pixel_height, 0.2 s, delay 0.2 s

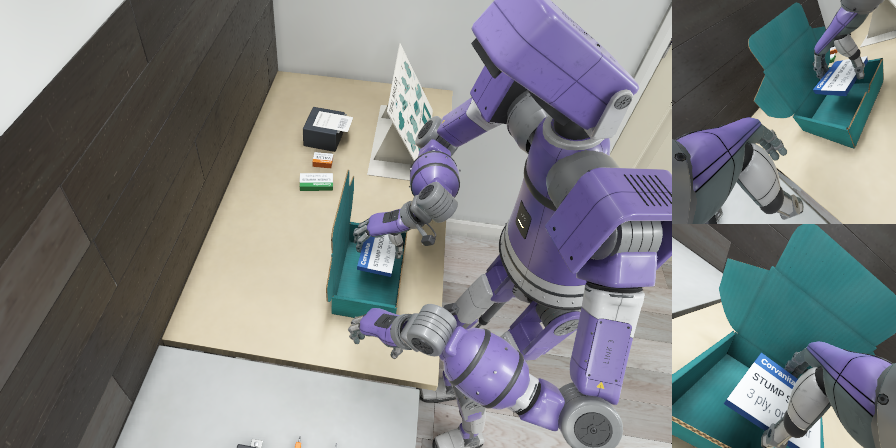R 121 1034 804, -4 100 3, -97 -4 22, 80, tips 15 -1 125, 21 94 125, 4 95 125, -13 94 122. L 106 1010 540, -1 100 1, 77 1 -64, 62, tips 15 -8 125, 21 -85 126, 4 -86 125, -13 -86 122. Base. Camera 1147, 1 76 65, 100 -1 0

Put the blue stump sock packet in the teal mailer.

R372266110497496496485t501511501i500491501m500500500r500499500 L378341137500500500499t500500500m500500500r500500500
